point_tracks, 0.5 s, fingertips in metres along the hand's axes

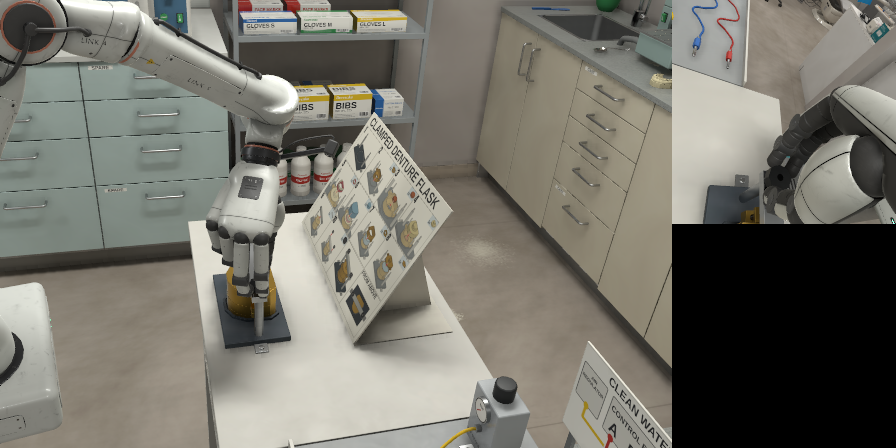R -130 93 1165, -6 85 52, -19 50 -85, 21, tips 22 47 176, 35 89 178, 9 89 177, -14 61 79, -31 59 72. Base. Camera 824, 6 -85 -52
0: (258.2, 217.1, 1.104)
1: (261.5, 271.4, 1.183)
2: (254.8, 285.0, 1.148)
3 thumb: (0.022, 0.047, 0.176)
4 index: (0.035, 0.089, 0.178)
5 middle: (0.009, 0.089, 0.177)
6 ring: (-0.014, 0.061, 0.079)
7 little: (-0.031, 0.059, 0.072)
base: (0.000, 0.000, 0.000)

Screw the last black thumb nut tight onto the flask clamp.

0: (259.0, 217.9, 1.100)
1: (266.3, 277.4, 1.168)
2: (251.3, 280.1, 1.159)
3 thumb: (0.022, 0.059, 0.172)
4 index: (0.033, 0.080, 0.175)
5 middle: (0.009, 0.082, 0.175)
6 ring: (-0.015, 0.061, 0.080)
7 little: (-0.030, 0.059, 0.072)
